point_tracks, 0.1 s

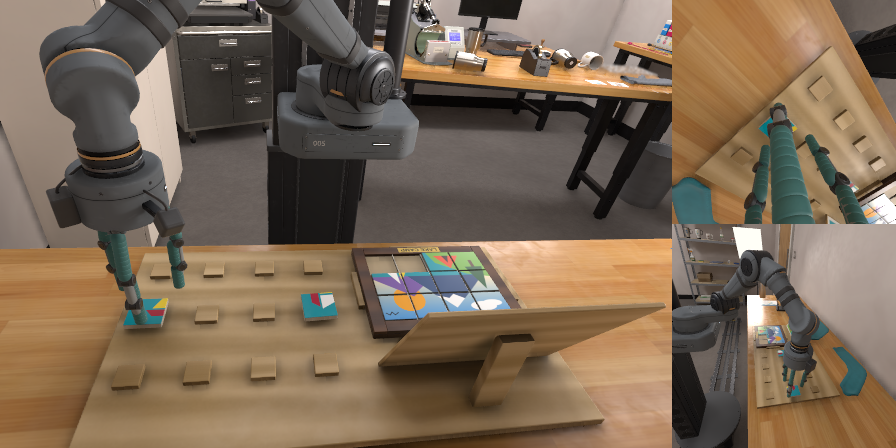R -267 95 579, -7 82 57, -14 -57 81, 72. Base. Camera 483, 8 -82 -56
0: (128.2, 220.6, 0.510)
1: (138.4, 315.0, 0.542)
2: (153.6, 268.8, 0.616)
base: (0.000, 0.000, 0.000)

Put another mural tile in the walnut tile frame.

0: (126.3, 222.5, 0.510)
1: (135.7, 316.8, 0.541)
2: (151.5, 270.4, 0.616)
